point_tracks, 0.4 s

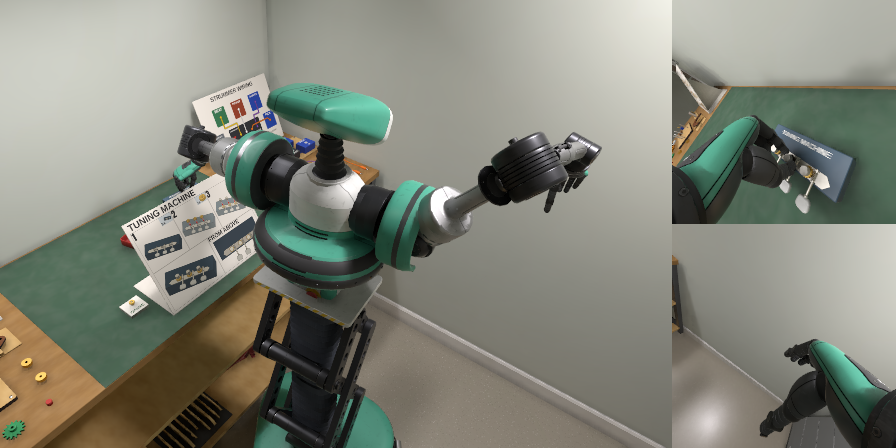R 563 -70 1210, -5 78 62, 50 -52 69, 96, tips 15 -12 123, 21 106 124, 4 106 125, -13 107 122, -28 104 102. L -572 -130 1779, -6 79 61, 95 -16 29, 4, tips 17 -35 124, 15 -62 126, 7 -45 62, -10 -43 56, -22 -41 51. Base. Camera 1092, 5 -78 -62
0: (567.5, 155.9, 1.136)
1: (546.8, 207.0, 1.170)
2: (554.7, 185.7, 1.250)
3: (0.015, -0.012, 0.123)
4: (0.021, 0.106, 0.124)
5: (0.004, 0.106, 0.125)
6: (-0.013, 0.107, 0.122)
7: (-0.028, 0.104, 0.102)
10: (181.3, 161.8, 1.706)
11: (189.1, 188.6, 1.783)
12: (182.7, 189.4, 1.776)
13: (0.017, -0.035, 0.124)
14: (0.015, -0.062, 0.126)
15: (0.007, -0.045, 0.062)
16: (-0.010, -0.043, 0.056)
17: (-0.022, -0.041, 0.051)
base: (0.000, 0.000, 0.000)

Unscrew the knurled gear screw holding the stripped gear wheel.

0: (567.9, 156.1, 1.135)
1: (547.1, 207.2, 1.170)
2: (555.1, 185.9, 1.250)
10: (180.7, 161.7, 1.704)
11: (188.5, 189.9, 1.773)
12: (182.5, 187.9, 1.781)
13: (0.017, -0.032, 0.124)
14: (0.015, -0.064, 0.126)
15: (0.007, -0.044, 0.067)
16: (-0.010, -0.042, 0.060)
17: (-0.021, -0.039, 0.055)
